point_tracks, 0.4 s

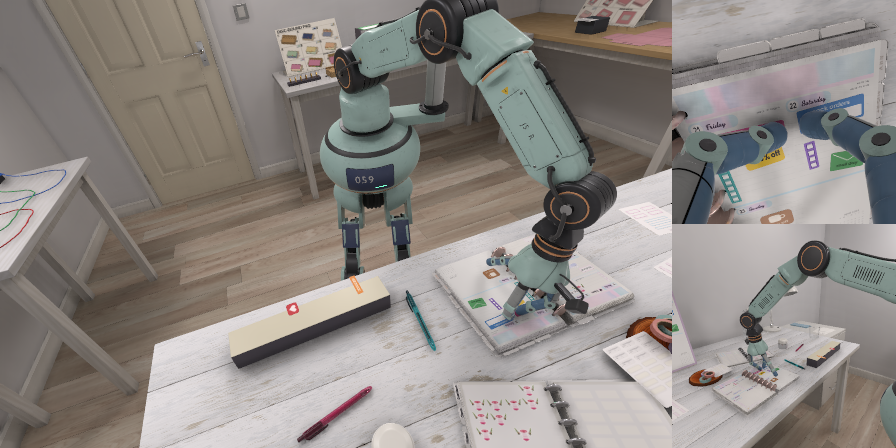R 354 164 641, -4 80 60, -92 -27 29, 78, tips 0 -6 145, 18 11 147, -98 57 127. Base. Camera 1353, -14 -77 -62
0: (541.5, 262.5, 0.569)
1: (543.3, 315.7, 0.627)
2: (489.5, 298.7, 0.655)
3: (0.000, -0.006, 0.145)
4: (0.018, 0.011, 0.147)
5: (-0.098, 0.057, 0.127)
base: (0.000, 0.000, 0.000)

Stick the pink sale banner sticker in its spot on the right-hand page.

0: (543.1, 250.9, 0.556)
1: (552.2, 309.3, 0.610)
2: (481.9, 287.0, 0.646)
3: (0.000, -0.071, 0.142)
4: (0.053, 0.031, 0.147)
5: (-0.054, 0.031, 0.148)
